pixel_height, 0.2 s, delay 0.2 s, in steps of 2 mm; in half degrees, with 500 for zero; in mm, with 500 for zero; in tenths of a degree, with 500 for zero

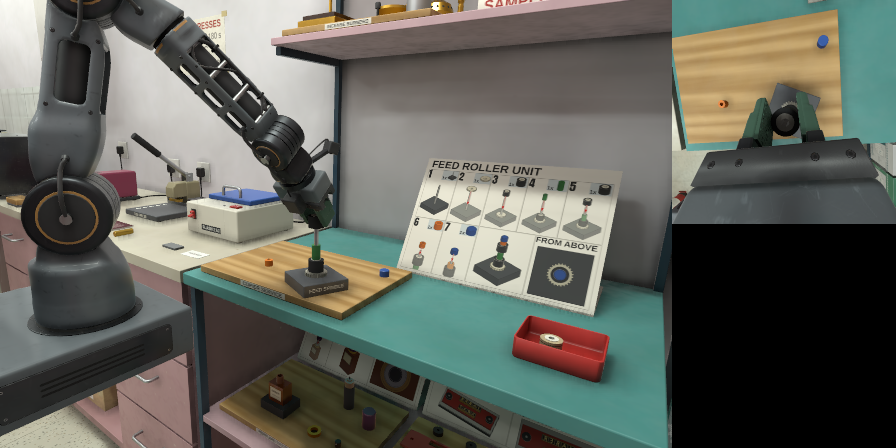R -31 180 835, 35 78 52, 84 -1 -55, 31. Base. Camera 1208, 0 23 97, 100 -2 0

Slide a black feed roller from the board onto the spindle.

R317230497500500500469 B500500500
